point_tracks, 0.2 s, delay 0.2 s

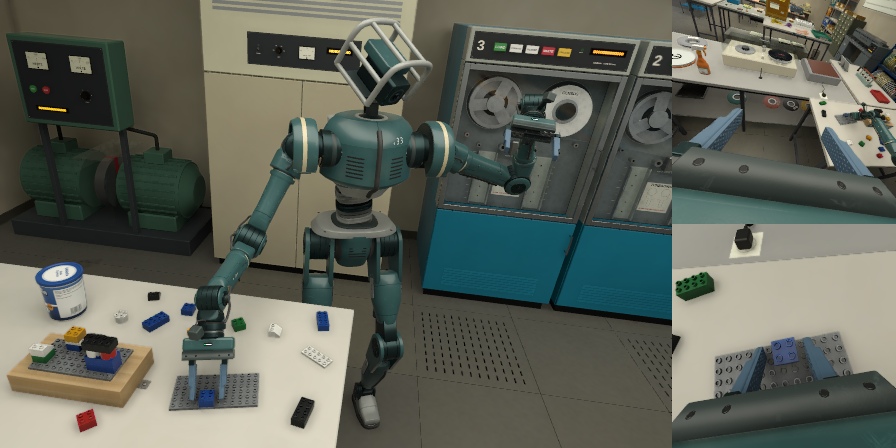R -286 377 979, 2 97 -23, -99 -1 -14, 52. L 514 -192 1162, -29 75 -59, -96 -21 20, 110. Base. Camera 818, 7 -89 -44
0: (208.8, 336.9, 1.007)
1: (222.9, 392.0, 0.985)
2: (189.5, 393.3, 0.974)
10: (531.0, 122.3, 1.233)
11: (504.3, 146.0, 1.175)
12: (555.8, 154.8, 1.149)
base: (0.000, 0.000, 0.000)

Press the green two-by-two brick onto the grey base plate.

0: (217.6, 311.0, 1.008)
1: (225.8, 367.2, 0.980)
2: (193.7, 364.4, 0.981)
10: (531.0, 122.4, 1.233)
11: (504.2, 146.1, 1.176)
12: (555.8, 154.8, 1.149)
